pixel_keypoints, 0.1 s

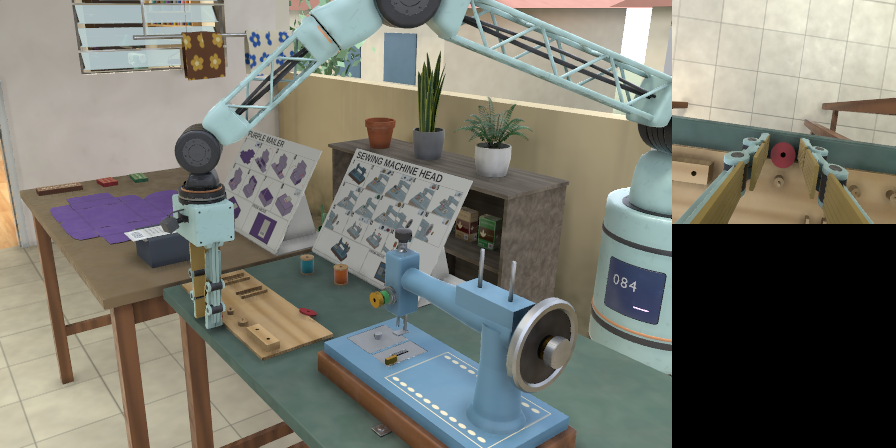R -265 178 1281, -2 95 31, -57 -26 78, 46. Base. Camera 610, -1 -95 -32

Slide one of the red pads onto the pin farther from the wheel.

R369546500376634505366620496 B500500500
